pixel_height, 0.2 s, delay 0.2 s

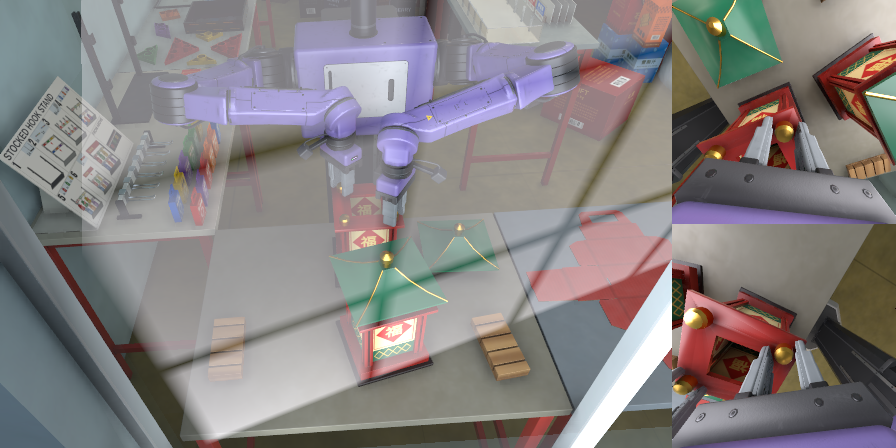R -15 760 922, 0 100 1, -63 0 78, 33. L 101 762 818, 0 100 0, -50 0 -86, 33. Base. Camera 971, -3 69 72, 100 4 0

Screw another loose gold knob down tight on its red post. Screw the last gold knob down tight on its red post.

R341185210500468500467 L393213209500473500467 B500500500
